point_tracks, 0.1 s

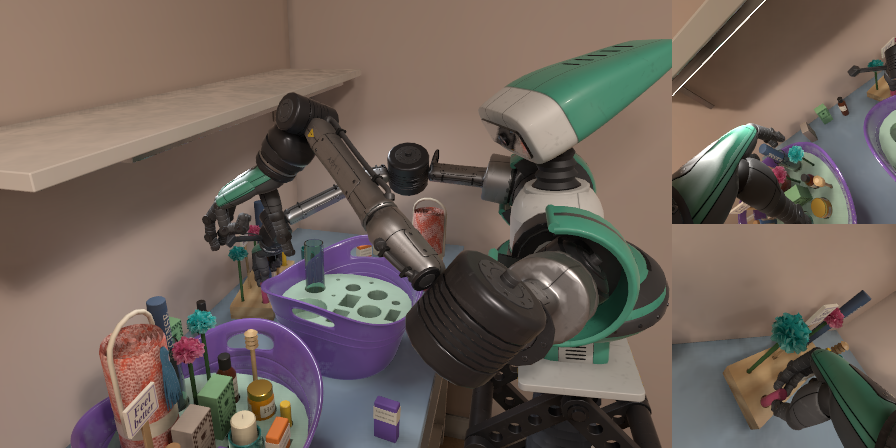R -179 148 1248, 2 93 37, -36 -34 87, 10, tips 15 33 125, 24 59 126, 6 57 125, -10 40 66, -21 39 59. L -126 31 755, 2 93 37, 95 10 -30, 96, tips 15 12 123, 24 -105 124, 6 -106 125, -10 -40 66, -22 -39 60. Base. Camera 684, -2 -93 -37
0: (259.5, 238.3, 1.203)
1: (264.6, 285.1, 1.235)
2: (261.7, 279.8, 1.261)
3: (0.015, 0.033, 0.125)
4: (0.024, 0.059, 0.126)
5: (0.006, 0.057, 0.125)
6: (-0.010, 0.040, 0.066)
7: (-0.021, 0.039, 0.059)
10: (244.3, 166.3, 0.711)
11: (286.7, 247.7, 0.738)
12: (217.7, 239.3, 0.773)
13: (0.015, 0.012, 0.123)
14: (0.024, -0.105, 0.124)
15: (0.006, -0.106, 0.125)
16: (-0.010, -0.040, 0.066)
17: (-0.022, -0.039, 0.060)
base: (0.000, 0.000, 0.000)

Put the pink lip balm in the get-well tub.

0: (258.7, 229.6, 1.195)
1: (263.3, 276.1, 1.231)
2: (261.4, 272.6, 1.248)
3: (0.016, 0.043, 0.122)
4: (0.023, 0.055, 0.124)
5: (0.006, 0.053, 0.123)
6: (-0.010, 0.040, 0.063)
7: (-0.021, 0.039, 0.056)
10: (244.5, 166.2, 0.711)
11: (286.9, 247.6, 0.738)
12: (217.9, 239.2, 0.773)
14: (0.024, -0.106, 0.124)
15: (0.005, -0.106, 0.125)
16: (-0.010, -0.040, 0.067)
17: (-0.021, -0.039, 0.060)
